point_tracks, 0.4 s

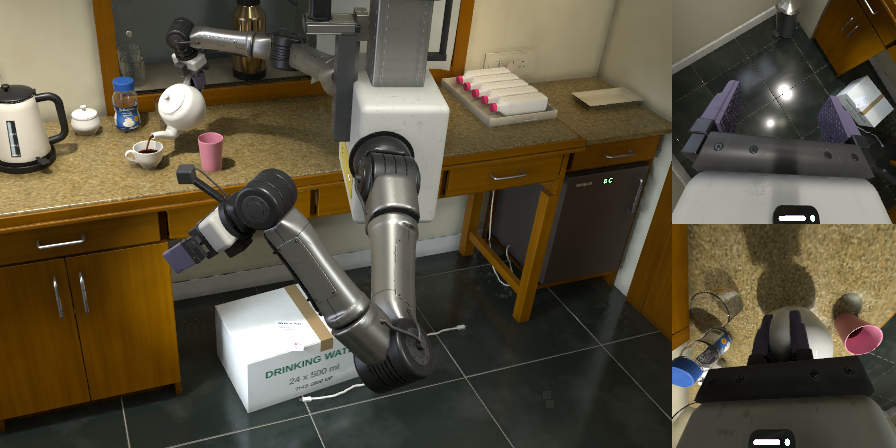R -424 -433 2305, 14 66 73, 79 37 -48, 17. L -229 32 1209, -73 40 55, 36 -46 81, 94. Base. Camera 1130, 5 -83 -55
0: (185.0, 48.6, 2.217)
1: (192.0, 79.7, 2.314)
2: (200.5, 83.0, 2.296)
10: (241.9, 212.7, 1.144)
11: (209.5, 226.8, 1.256)
12: (172.9, 260.9, 1.163)
base: (0.000, 0.000, 0.000)

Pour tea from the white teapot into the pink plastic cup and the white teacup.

0: (195.1, 51.5, 2.253)
1: (199.1, 86.0, 2.336)
2: (203.8, 87.8, 2.326)
10: (241.7, 212.6, 1.144)
11: (209.3, 226.7, 1.256)
12: (172.8, 260.8, 1.163)
